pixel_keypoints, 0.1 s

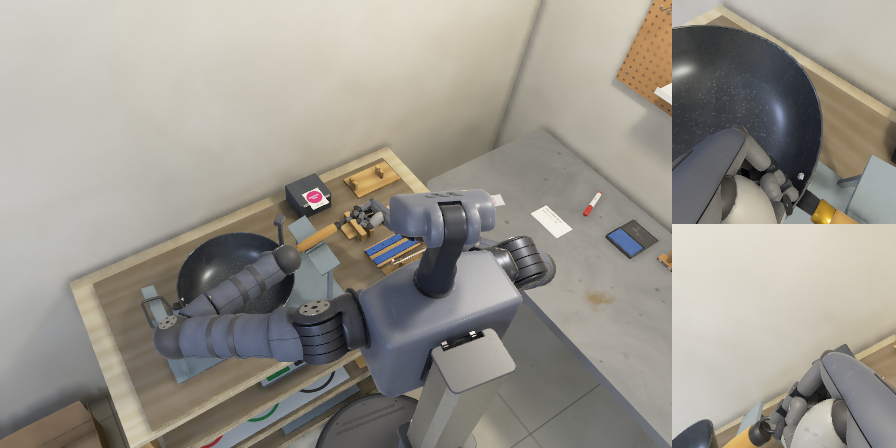R 39 -15 1602, -96 28 3, -22 -81 54, 0, tips 21 44 80, 18 45 124, 6 43 75, -10 40 66, -22 38 60. L -145 97 1559, 37 4 93, 92 -17 -36, 0, tips 21 -44 80, 18 -44 123, 6 -44 74, -10 -40 66, -22 -39 60. Base. Camera 1478, 2 -62 -78

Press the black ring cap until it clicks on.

R553472501514495501513486501t500500501i499501501m500500501r500499500l500500500 L427552501451550501445552501t500500500i503512495m500500500r500500500l500500501 B500500500
